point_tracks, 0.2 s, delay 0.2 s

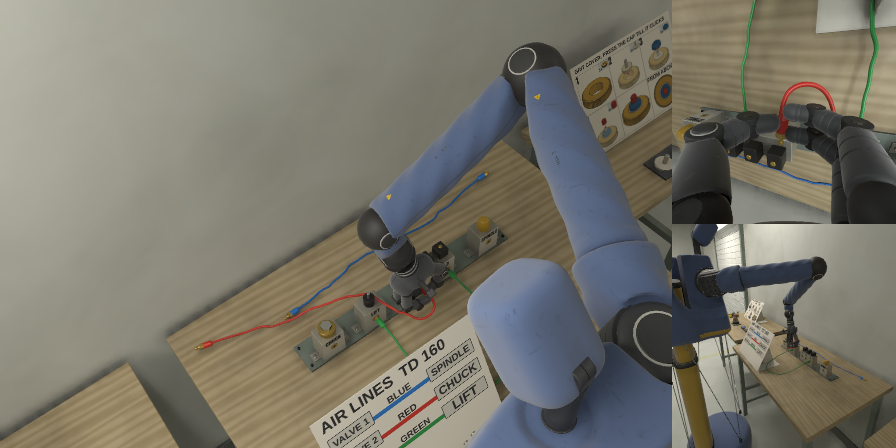R 221 170 1809, 36 43 83, -78 63 1, 4, tips 0 -16 159, 15 8 161, -15 12 161. Base. Camera 1675, -9 -62 -78
0: (412.1, 274.5, 1.710)
1: (429.2, 289.8, 1.809)
2: (421.6, 295.9, 1.810)
3: (0.000, -0.016, 0.159)
4: (0.015, 0.008, 0.161)
5: (-0.015, 0.012, 0.161)
base: (0.000, 0.000, 0.000)

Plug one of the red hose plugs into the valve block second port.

0: (429.0, 277.4, 1.785)
1: (443.5, 291.0, 1.886)
2: (437.9, 296.5, 1.885)
3: (0.000, -0.003, 0.152)
4: (0.015, -0.002, 0.155)
5: (-0.015, 0.001, 0.155)
